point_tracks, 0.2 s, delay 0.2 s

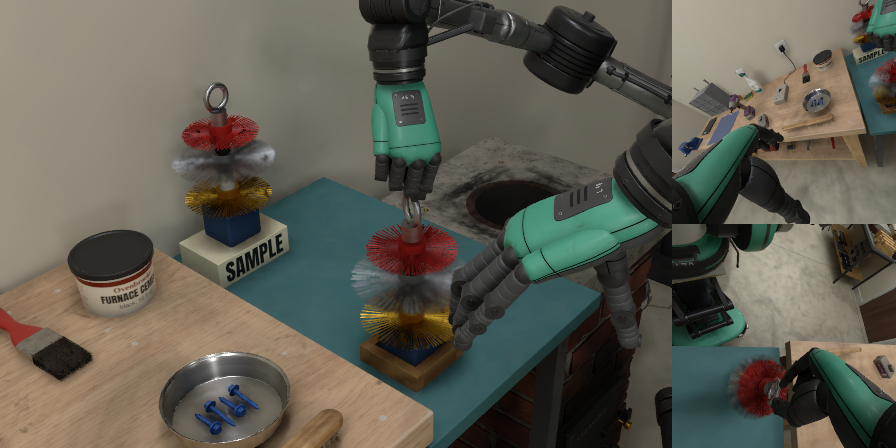R 94 -51 1050, -3 59 81, 19 80 -58, 6, tips 15 32 124, 15 63 125, 6 44 74, -10 40 66, -21 39 59. L 159 76 642, 5 85 53, 97 8 -22, 96, tips 15 12 123, 21 -106 124, 4 -106 125, -13 -107 122, -28 -104 102. Base. Camera 793, -5 -85 -52
0: (422.3, 113.8, 0.953)
1: (408.8, 173.6, 1.058)
2: (414.0, 190.1, 1.042)
3: (0.015, 0.032, 0.124)
4: (0.015, 0.063, 0.125)
5: (0.006, 0.044, 0.074)
6: (-0.010, 0.040, 0.066)
7: (-0.021, 0.039, 0.059)
10: (561.1, 184.2, 0.579)
11: (627.4, 332.5, 0.629)
12: (468.6, 315.6, 0.655)
13: (0.015, 0.012, 0.123)
14: (0.021, -0.106, 0.124)
15: (0.004, -0.106, 0.125)
16: (-0.013, -0.107, 0.122)
17: (-0.028, -0.104, 0.102)
base: (0.000, 0.000, 0.000)

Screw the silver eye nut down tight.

0: (449.7, 103.3, 0.977)
1: (404.7, 178.1, 1.054)
2: (418.9, 185.9, 1.051)
3: (0.017, 0.048, 0.119)
4: (0.018, 0.048, 0.120)
5: (0.007, 0.044, 0.069)
6: (-0.010, 0.040, 0.061)
7: (-0.020, 0.040, 0.055)
10: (561.3, 183.2, 0.579)
11: (627.6, 331.6, 0.630)
12: (468.8, 314.7, 0.655)
